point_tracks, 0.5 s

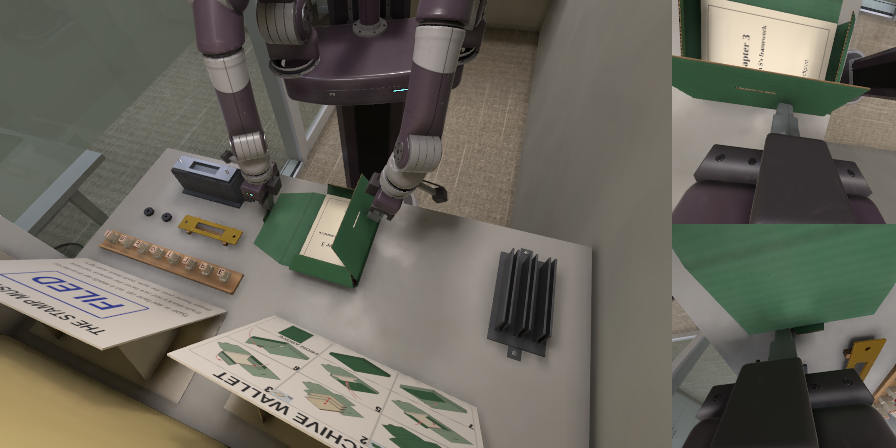R -175 -51 907, 1 51 86, -34 81 -47, 0. L 87 -21 776, -21 43 88, 36 -80 48, 0. Base. Camera 722, -11 -54 -83
0: (257.8, 173.8, 0.803)
1: (268.5, 200.0, 0.911)
2: (265.1, 206.1, 0.902)
10: (394.0, 184.5, 0.671)
11: (375.7, 209.7, 0.781)
12: (372.9, 216.9, 0.772)
base: (0.000, 0.000, 0.000)

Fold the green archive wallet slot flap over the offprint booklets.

0: (257.9, 174.1, 0.804)
1: (268.7, 200.3, 0.912)
2: (265.3, 206.4, 0.903)
10: (380.8, 187.2, 0.692)
11: (368.1, 212.8, 0.802)
12: (365.3, 219.8, 0.792)
